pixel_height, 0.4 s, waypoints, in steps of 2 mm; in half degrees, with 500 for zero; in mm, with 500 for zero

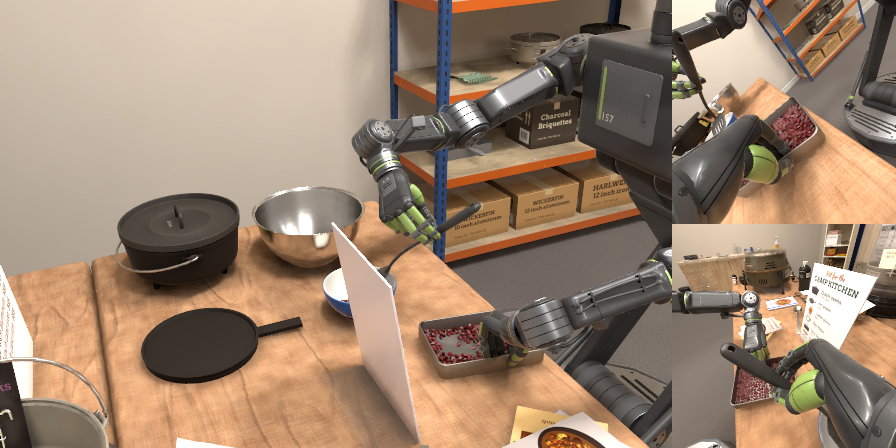R 154 598 1146, 62 76 -17, -27 0 -96, 14, tips 15 32 124, 24 61 125, 6 60 125, -10 43 56, -22 42 51. L 274 768 984, -4 98 20, 13 20 -97, 0, tips 15 -39 124, 20 -52 125, 3 -52 126, -13 -52 121, -29 -49 109. Camera 1558, -2 45 89, 100 5 0

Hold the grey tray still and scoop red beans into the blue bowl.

R432231480500500500486t503524491i498487495m499489495r500500500l501499500 L509355396501499499500t501478491i500513494m501505498r501502499l501502500
